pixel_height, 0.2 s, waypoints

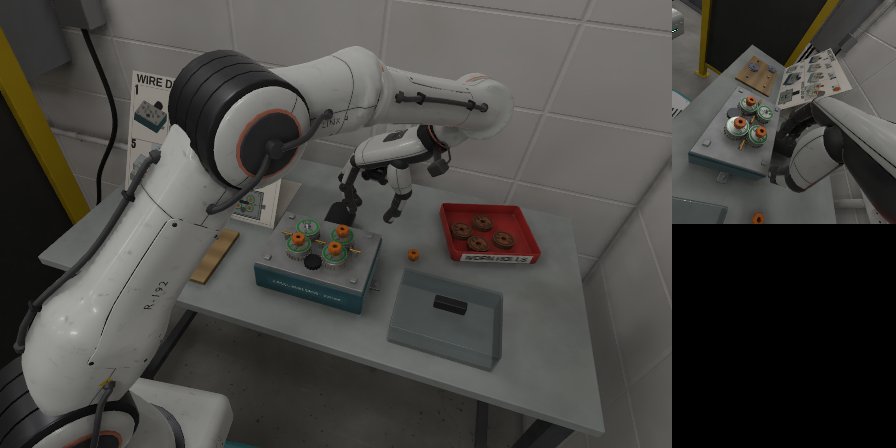R 95 546 632, -3 100 1, -88 -3 47, 53, tips 21 29 177, 34 104 179, 9 104 179, -14 57 92, -30 56 84. Base. Camera 699, 3 68 73, 100 -4 0

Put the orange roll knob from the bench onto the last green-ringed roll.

R399211145499502497501t500500500i500500500m500500500r500500502l500500501 B500500500
